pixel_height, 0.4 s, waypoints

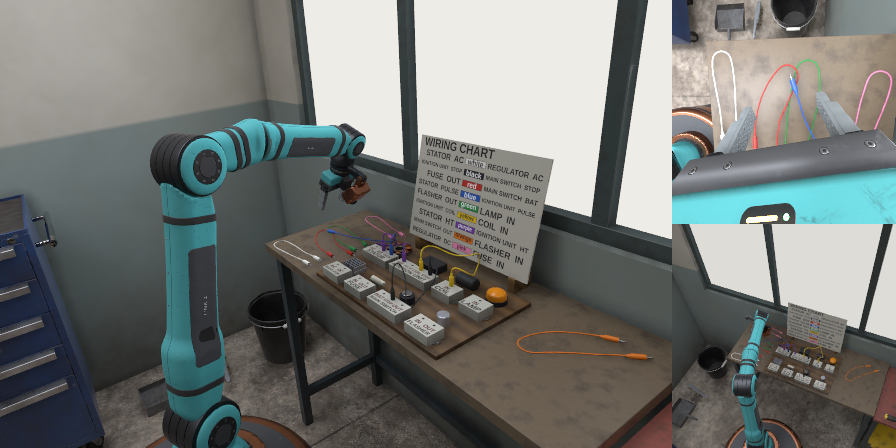R -64 526 1431, -30 91 29, 70 1 71, 80. Base. Camera 658, -4 39 92, 100 10 0

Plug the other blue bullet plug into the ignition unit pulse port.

R328199134501518500500
